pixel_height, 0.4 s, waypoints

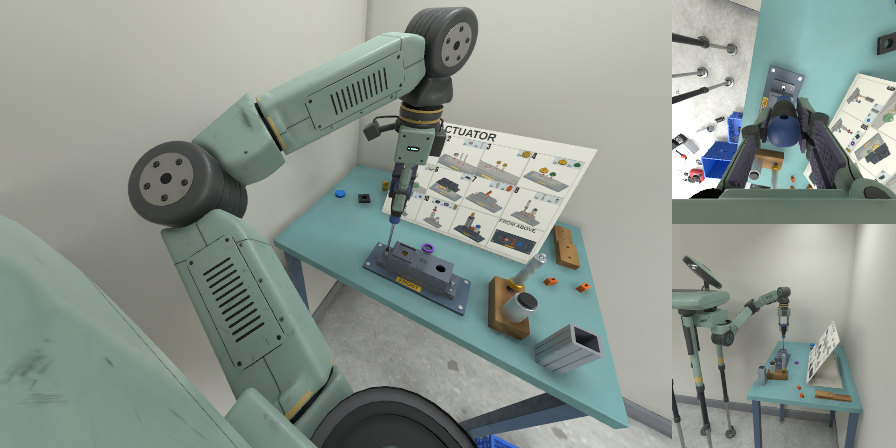R 131 271 375, 0 100 0, 27 0 96, 31. Base. Camera 485, 0 68 73, 100 0 0

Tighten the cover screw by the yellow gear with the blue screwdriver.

R399196213500500500469 B500500500
